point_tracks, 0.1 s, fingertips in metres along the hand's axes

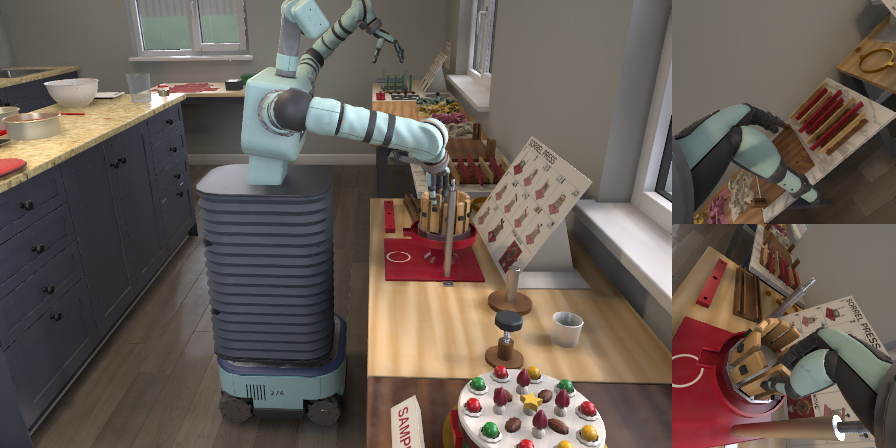R 243 -58 1278, 2 91 42, 57 -35 74, 5, tips 13 29 104, 17 46 106, 4 47 105. L 193 -607 1960, 2 92 39, -100 -1 7, 81, tips 13 10 103, 18 -89 104, 3 -90 105. Base. Camera 629, -2 -92 -39
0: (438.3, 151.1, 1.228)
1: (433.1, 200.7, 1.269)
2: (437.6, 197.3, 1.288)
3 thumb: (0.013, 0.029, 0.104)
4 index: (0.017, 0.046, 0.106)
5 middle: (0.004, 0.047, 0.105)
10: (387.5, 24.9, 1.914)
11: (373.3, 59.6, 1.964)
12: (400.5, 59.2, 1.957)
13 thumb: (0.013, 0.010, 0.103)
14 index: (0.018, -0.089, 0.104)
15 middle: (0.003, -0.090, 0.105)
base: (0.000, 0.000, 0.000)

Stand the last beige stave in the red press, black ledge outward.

0: (438.3, 153.4, 1.231)
1: (433.6, 202.4, 1.273)
2: (437.1, 199.7, 1.288)
3 thumb: (0.014, 0.043, 0.100)
4 index: (0.017, 0.036, 0.102)
5 middle: (0.003, 0.043, 0.103)
